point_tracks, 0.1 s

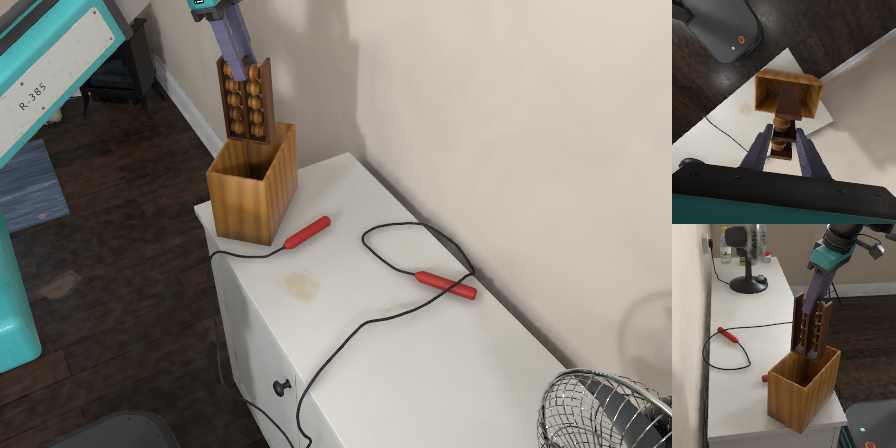R -171 -292 1111, 24 74 62, 24 -67 71, 41. Camera 921, 1 -72 -69
0: (220.1, 3.1, 1.036)
1: (237.4, 74.0, 1.089)
2: (248.9, 58.1, 1.133)

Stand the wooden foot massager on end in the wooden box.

0: (220.4, 6.2, 1.040)
1: (239.4, 74.4, 1.099)
2: (247.5, 63.0, 1.130)
